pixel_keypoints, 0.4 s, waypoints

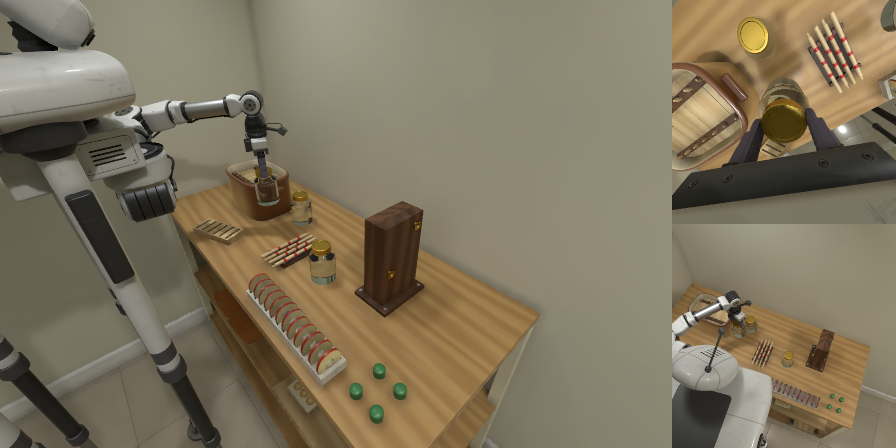R -251 -184 1081, 4 85 53, 31 49 -81, 57. Base. Camera 1456, -4 -85 -53

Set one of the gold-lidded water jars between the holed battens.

R410320523412371512422376533 B500500500
